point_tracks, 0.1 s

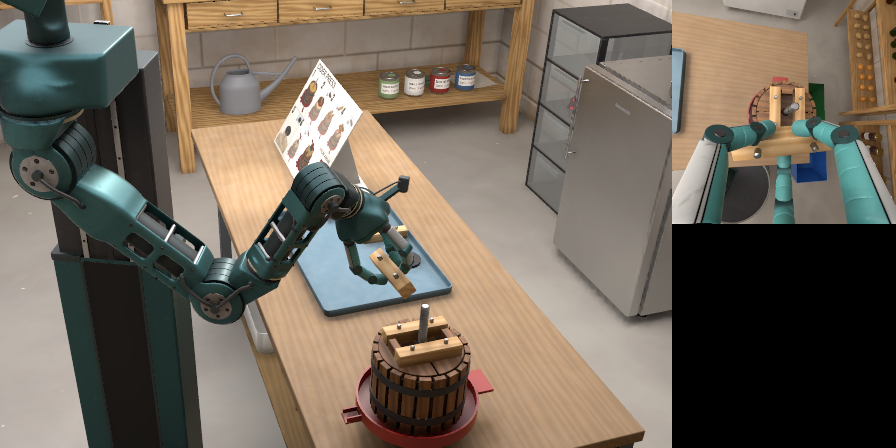R 100 74 1417, 51 73 45, -13 59 -80, 28, tips 0 -20 150, 17 10 150, -24 14 153. Base. Camera 1143, 2 -86 -52
0: (359.0, 214.5, 1.363)
1: (394.4, 257.2, 1.436)
2: (392.2, 274.8, 1.398)
3: (0.000, -0.020, 0.150)
4: (0.017, 0.010, 0.150)
5: (-0.024, 0.014, 0.153)
base: (0.000, 0.000, 0.000)

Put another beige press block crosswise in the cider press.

0: (368.5, 215.3, 1.360)
1: (398.1, 264.1, 1.429)
2: (396.3, 276.0, 1.401)
3: (0.000, -0.016, 0.148)
4: (0.011, 0.007, 0.147)
5: (-0.009, 0.005, 0.147)
